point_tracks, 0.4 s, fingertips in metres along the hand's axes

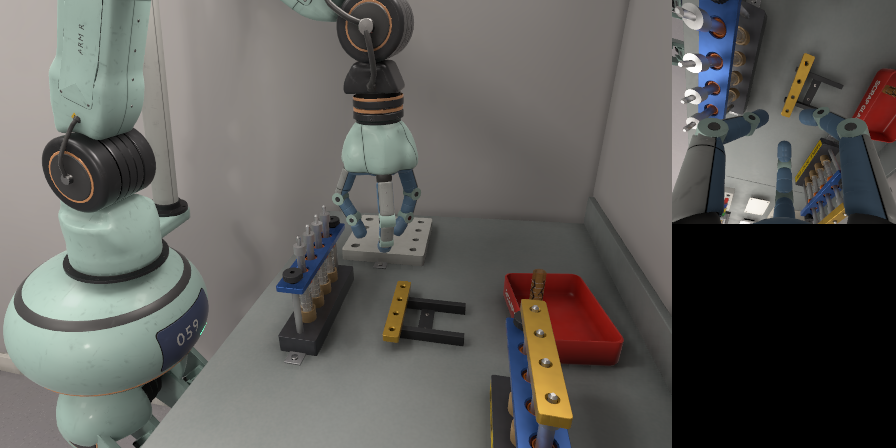R 60 11 570, 6 91 42, 89 14 -44, 41, tips 0 -29 146, 25 14 146, -25 15 146. Base. Camera 406, -7 -91 -41
0: (377.8, 142.7, 0.520)
1: (358.6, 227.5, 0.584)
2: (401.4, 234.4, 0.557)
3 thumb: (0.000, -0.029, 0.146)
4 index: (0.025, 0.014, 0.146)
5 middle: (-0.025, 0.015, 0.146)
base: (0.000, 0.000, 0.000)

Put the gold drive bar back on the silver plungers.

0: (401.1, 205.0, 0.563)
1: (380.7, 279.8, 0.622)
2: (423.5, 283.9, 0.604)
5 middle: (-0.026, 0.016, 0.146)
